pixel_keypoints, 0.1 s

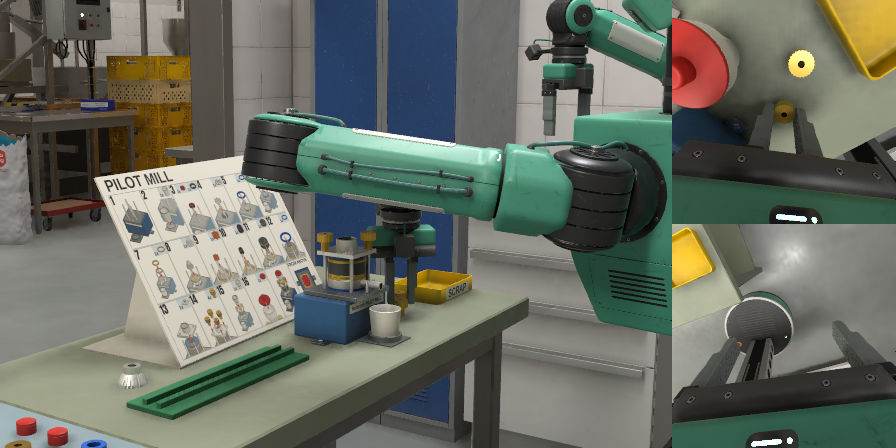R 441 -184 1856, 0 99 17, 69 -12 71, 110. L 111 124 1662, 1 99 17, 99 -2 11, 24. Camera 440, 0 -99 -17

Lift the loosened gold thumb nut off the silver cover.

R730260500 L564505500579607501547609500
